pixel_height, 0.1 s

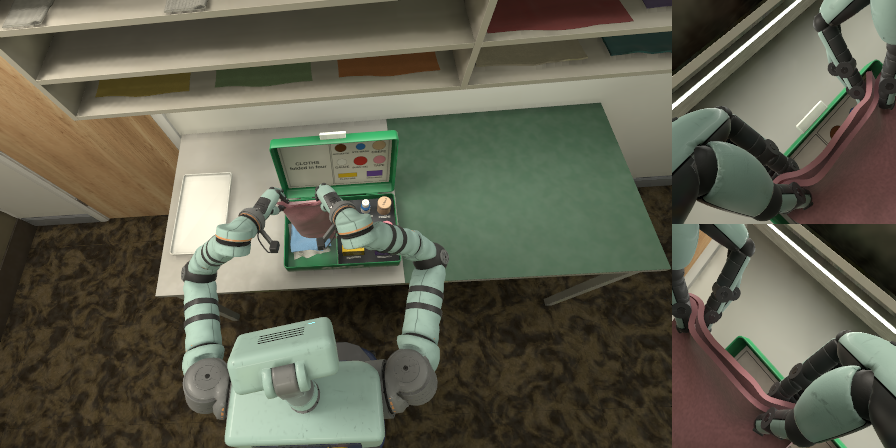R -100 827 425, -28 89 35, -35 -44 83, 2, tips 13 28 106, 18 42 105, 4 43 106. L -196 828 421, 25 89 38, -27 44 -86, 0, tips 13 -30 106, 18 -42 106, 5 -42 106. Base. Camera 1209, -7 92 39, 100 7 0

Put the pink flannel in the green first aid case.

R320199382500500500498t503535483i496478488m500489494 L284201381500500500500t504466482i497521488m499512493 B501513500
